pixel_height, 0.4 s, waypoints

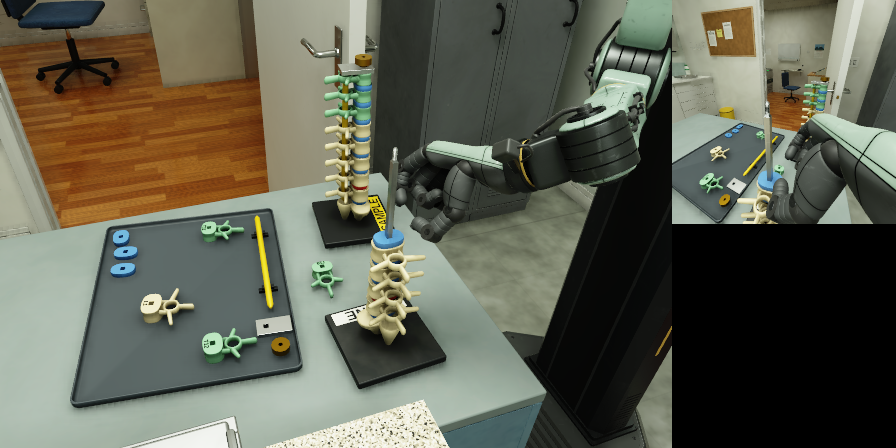R 99 446 604, -58 81 -10, -33 -12 94, 20, tips 22 29 129, 23 84 131, 8 52 89, -14 49 80. Base. Camera 686, 0 60 80, 100 0 0

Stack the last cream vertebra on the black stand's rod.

R404218239500500500501t500500500i500501501m500500500r500500500 B500500500
